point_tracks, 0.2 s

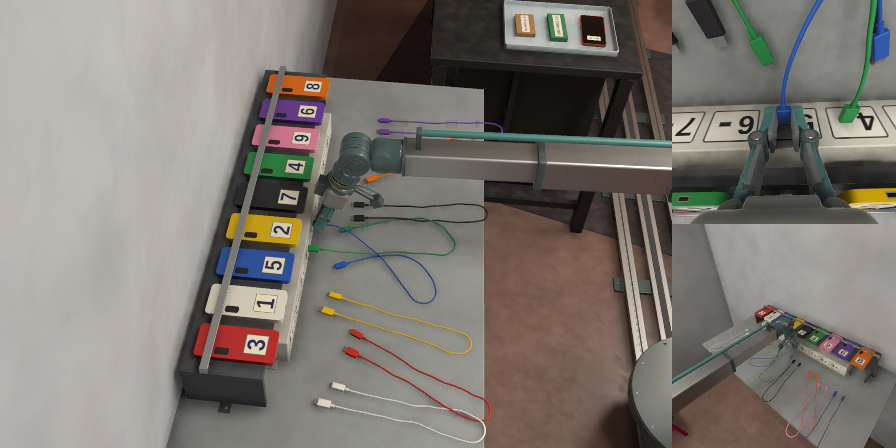R -33 -9 1857, -32 60 73, -12 74 -66, 15. Base. Camera 1434, 0 -66 -75
0: (337.7, 185.9, 1.768)
1: (321.6, 213.4, 1.868)
2: (319.7, 224.7, 1.845)
base: (0.000, 0.000, 0.000)

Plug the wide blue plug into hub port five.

0: (333.7, 185.7, 1.770)
1: (316.5, 215.2, 1.864)
2: (315.3, 221.7, 1.851)
